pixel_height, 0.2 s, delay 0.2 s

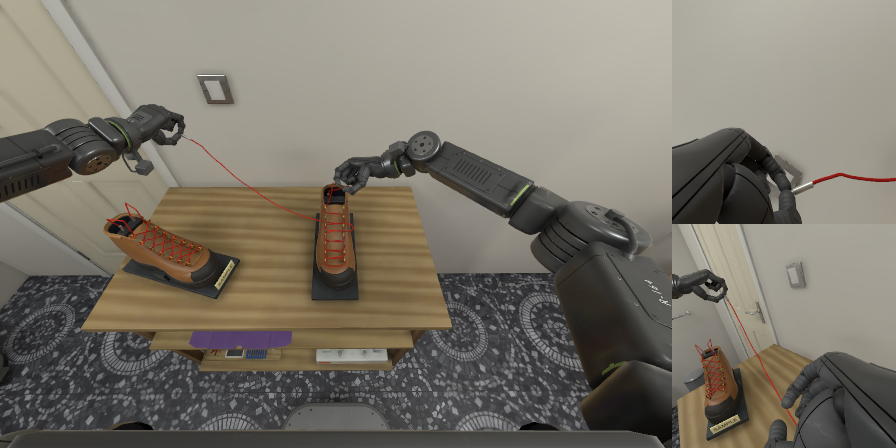R 10 398 440, -67 58 -47, -56 3 83, 6, tips 15 26 91, 15 53 92, 5 36 62, -8 33 55, -18 33 50. L -365 314 537, 5 76 65, -41 61 -68, 0, tips 14 -32 91, 16 -44 92, 6 -37 56, -9 -35 50, -18 -34 46. Base. Head 0 50. Camera 719, 0 77 64, 100 0 0

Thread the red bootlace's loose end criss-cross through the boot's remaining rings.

R331185331493485513500i500500500m500500500r500500500l500500500 L154145364503503481500t501495498i501504497m500500500r500500500l501500500 B500500500 E500500
